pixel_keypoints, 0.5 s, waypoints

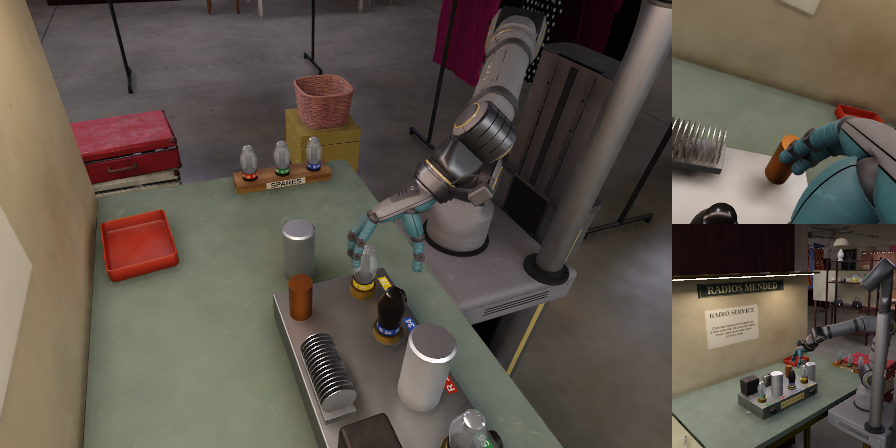R 72 54 630, -7 95 31, -99 -10 6, 73, tips 12 -3 104, 18 82 105, 3 83 105. Base. Camera 618, 4 -78 -62

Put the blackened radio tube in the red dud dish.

R561502532588621535522618521t500499500i500501500m500500500 B500500500
